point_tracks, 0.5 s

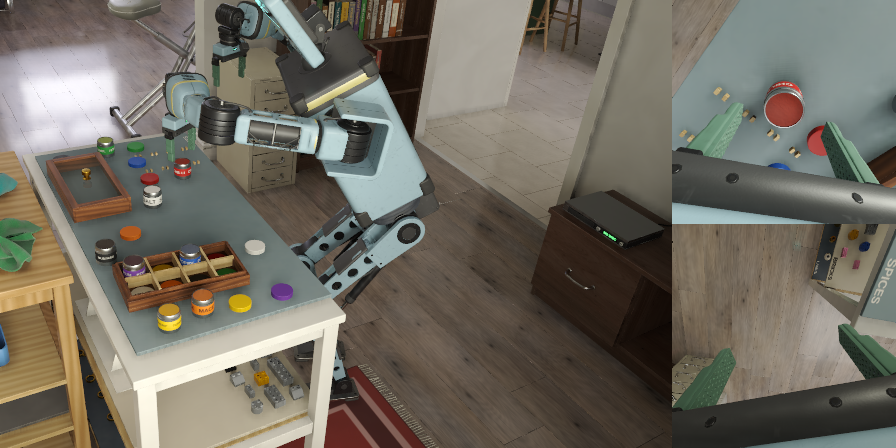R -357 -488 2380, -9 84 54, -58 40 -71, 110. L -455 -214 2096, -9 84 53, -46 44 -77, 84. Base. Camera 1072, 9 -84 -53
0: (228.6, 42.1, 2.315)
1: (241.3, 72.3, 2.426)
2: (214.6, 82.0, 2.334)
10: (179.5, 112.7, 2.032)
11: (169.3, 156.8, 2.056)
12: (191.5, 144.0, 2.136)
base: (0.000, 0.000, 0.000)

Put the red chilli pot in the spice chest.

0: (228.6, 42.1, 2.315)
1: (241.4, 72.3, 2.426)
2: (214.7, 82.0, 2.333)
10: (179.4, 124.7, 2.051)
11: (171.4, 167.2, 2.082)
12: (190.0, 156.0, 2.150)
